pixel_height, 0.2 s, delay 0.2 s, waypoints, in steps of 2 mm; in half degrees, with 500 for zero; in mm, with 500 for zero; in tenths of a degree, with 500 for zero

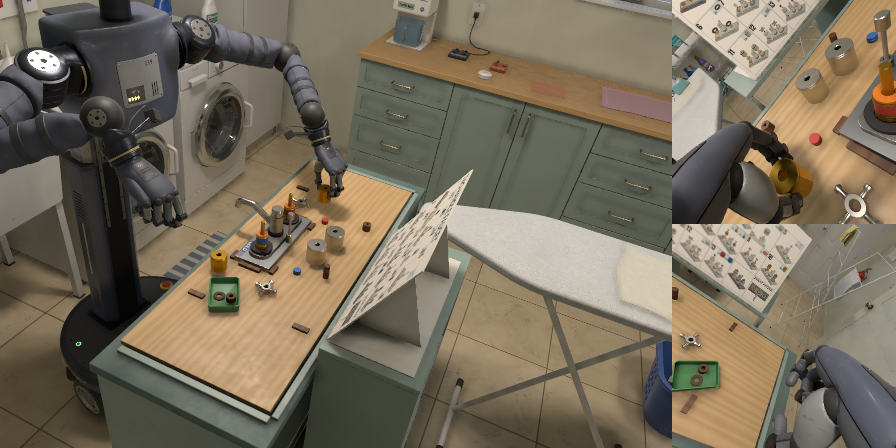R -261 650 849, 0 100 0, 88 0 -48, 21, tips 16 22 107, 17 71 108, 6 44 74, -10 40 66, -22 38 59. L 76 848 1343, 0 100 0, -69 0 72, 33, tips 15 -22 124, 23 -70 125, 6 -69 125, -10 -43 56, -22 -42 51. Base. Camera 1774, 7 58 81, 99 -12 0

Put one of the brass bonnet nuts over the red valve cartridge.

R160223562500500500499i500500500m500500500r500500500l501500499 L309178498500483500486t502477494i499510498m500510497r500500500l501502501 B500500500
